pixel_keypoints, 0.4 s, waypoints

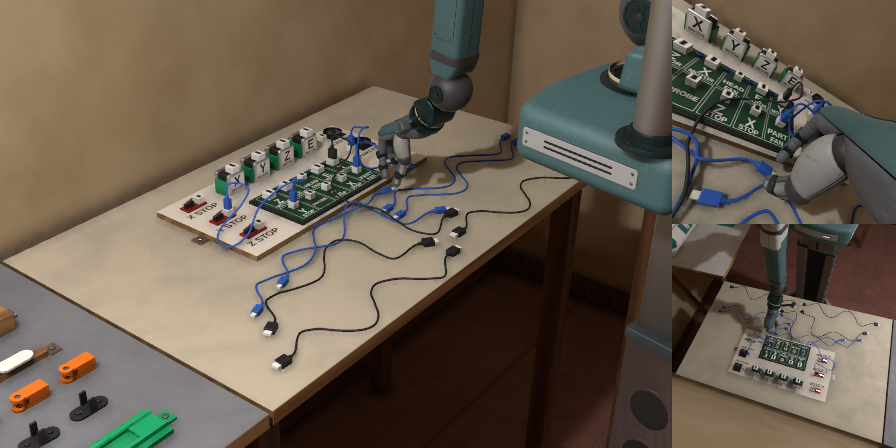R 104 -90 1859, -9 89 44, -53 -42 73, 9, tips 15 29 124, 15 65 126, 7 43 75. Base. Camera 867, -1 -87 -49

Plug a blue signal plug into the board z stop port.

R558340500554433501547425499t501503500i500496499m500500500 B500500500
